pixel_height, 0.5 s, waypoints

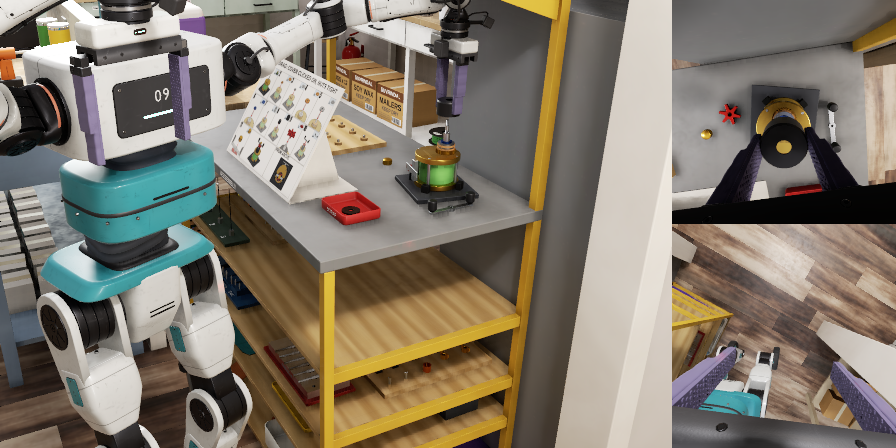R -263 337 976, 0 100 0, -67 0 -75, 128. L 275 511 1762, 0 100 0, 46 0 -89, 56. Base. Camera 727, 0 43 91, 100 -1 0

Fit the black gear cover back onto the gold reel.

L447122171500500500490 B500500500
